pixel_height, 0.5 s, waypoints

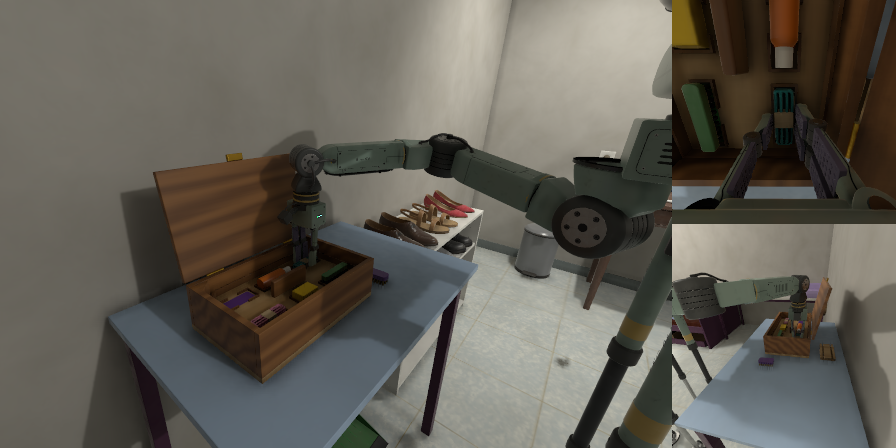R -64 371 726, 0 100 0, -79 0 61, 28. Base. Camera 456, 1 36 93, 100 -3 0

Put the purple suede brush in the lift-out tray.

R320236137500536500517 B500500500
